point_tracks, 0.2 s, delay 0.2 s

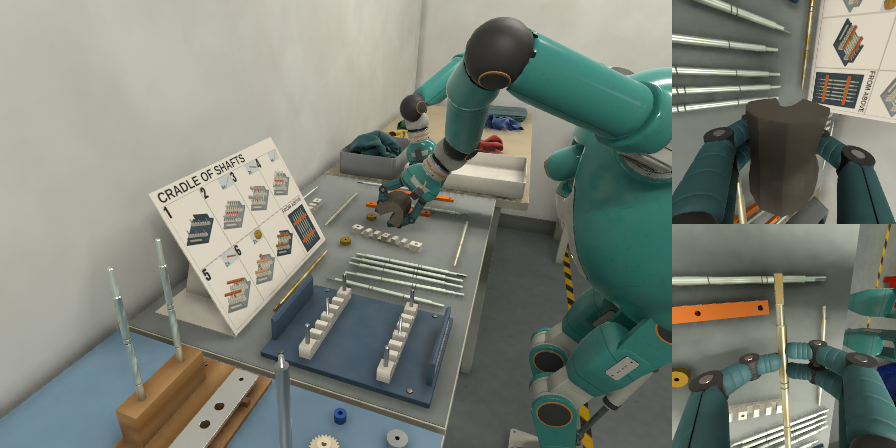R 265 -94 1253, 25 91 32, 89 -9 -45, 2, tips 0 -11 129, 12 9 130, -12 9 130. L 123 -22 1036, -57 62 54, -73 -68 0, 24, tips 0 24 146, 12 -16 147, -12 -17 148. Base. Camera 554, 1 -90 -43
0: (420.7, 148.7, 1.215)
1: (425.0, 190.3, 1.258)
2: (432.8, 189.3, 1.247)
3: (0.000, -0.011, 0.129)
4: (0.012, 0.009, 0.130)
5: (-0.012, 0.009, 0.130)
10: (422.6, 179.3, 0.971)
11: (380.9, 207.3, 1.036)
12: (394.5, 220.0, 1.036)
13: (0.000, 0.024, 0.146)
14: (0.012, -0.016, 0.147)
15: (-0.012, -0.017, 0.148)
base: (0.000, 0.000, 0.000)

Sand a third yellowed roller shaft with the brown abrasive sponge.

0: (443.1, 168.1, 1.201)
1: (434.1, 208.0, 1.256)
2: (441.2, 209.2, 1.250)
3: (0.000, 0.005, 0.118)
4: (0.012, -0.004, 0.122)
5: (-0.012, -0.007, 0.117)
10: (388.0, 148.9, 0.906)
11: (346.4, 185.5, 0.975)
12: (381.6, 206.0, 0.963)
13: (0.000, 0.043, 0.144)
14: (0.012, -0.045, 0.145)
15: (-0.012, -0.044, 0.145)
